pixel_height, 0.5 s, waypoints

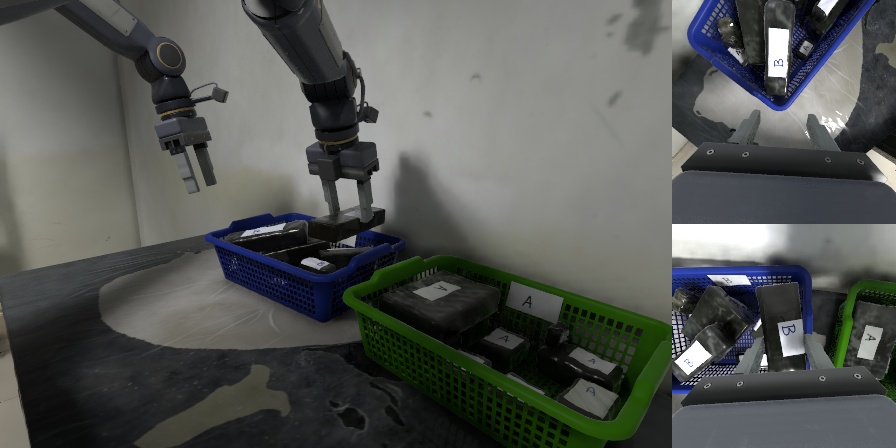R 27 166 662, 17 96 22, 81 -1 -59, 57. L -256 134 744, 26 97 -2, -11 0 -99, 67. Camera 337, 0 28 96, 100 -1 0

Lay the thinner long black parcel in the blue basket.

R339234122500497500492 L201182203
